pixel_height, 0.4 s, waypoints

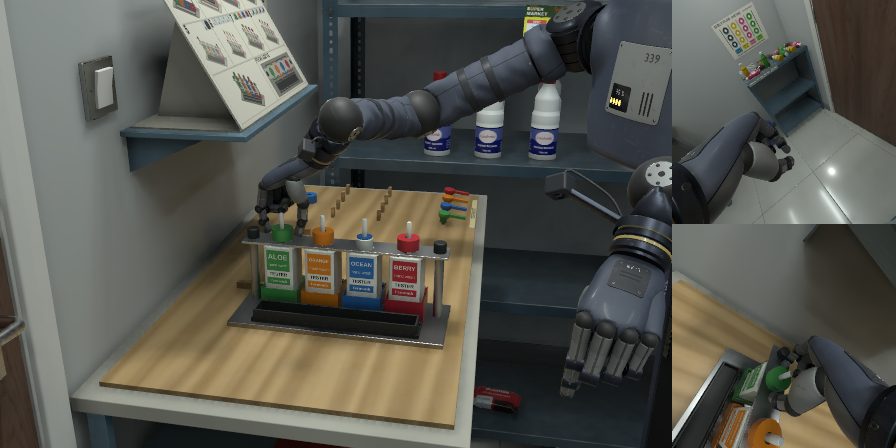R -98 450 1182, 0 100 0, -94 0 35, 28, tips 15 17 125, 15 76 126, 6 44 74, -10 40 65, -21 40 59. L 234 408 624, -25 97 -3, 43 14 89, 0, tips 15 -37 124, 17 -57 126, 6 -44 74, -10 -40 66, -21 -39 60. Base. Camera 610, 0 35 94, 100 1 0

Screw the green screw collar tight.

R282226160499486499501t500501500i500500500m500500500r500500500l500500500 L572381203500500500501t500500500i500500500m500500500l501500500 B500500500
